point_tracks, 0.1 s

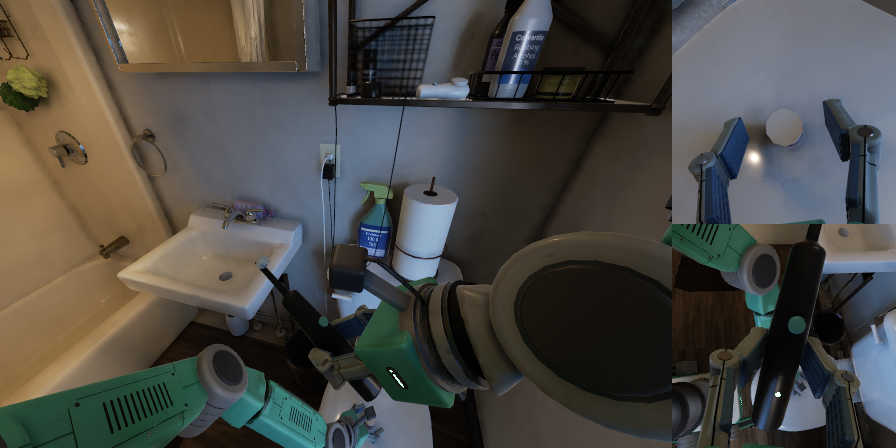R -4 132 261, -59 41 69, 53 -45 72, 27. L 102 585 710, 57 35 74, 61 42 -67, 63. Base. Head 14 32. Camera 1357, 0 -85 -53
0: (424.9, 333.4, 0.177)
1: (319.1, 361.7, 0.244)
2: (342.4, 326.9, 0.278)
10: (347.7, 430.8, 0.621)
11: (379.2, 433.0, 0.683)
12: (359.6, 406.1, 0.738)
base: (0.000, 0.000, 0.000)
head: (0.243, 0.558)

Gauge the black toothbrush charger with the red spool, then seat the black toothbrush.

0: (424.9, 333.3, 0.177)
1: (326.4, 350.8, 0.254)
2: (336.3, 335.9, 0.268)
10: (347.8, 431.3, 0.620)
11: (380.8, 435.3, 0.678)
12: (358.4, 404.7, 0.741)
